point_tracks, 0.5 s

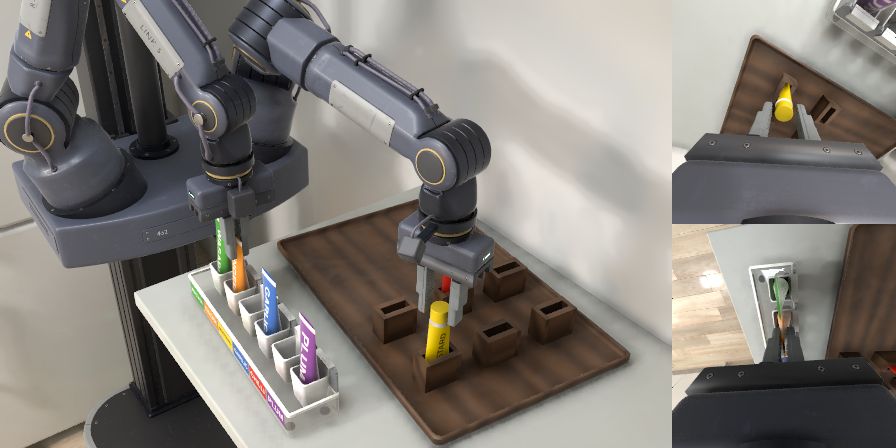R -143 35 1135, 1 84 54, 86 -28 42, 8. L 134 108 1011, 2 83 55, -77 -34 53, 34. Base. Camera 782, -2 -83 -55
0: (228.6, 174.4, 1.070)
1: (227.0, 249.8, 1.129)
2: (244.7, 244.0, 1.141)
10: (445.1, 229.6, 0.944)
11: (422.0, 298.8, 1.025)
12: (457.3, 315.4, 0.996)
base: (0.000, 0.000, 0.000)

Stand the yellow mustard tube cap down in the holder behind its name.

0: (228.5, 173.1, 1.069)
1: (221.1, 250.5, 1.125)
2: (250.3, 241.1, 1.144)
10: (445.2, 227.6, 0.943)
11: (425.8, 298.9, 1.021)
12: (453.3, 311.7, 0.998)
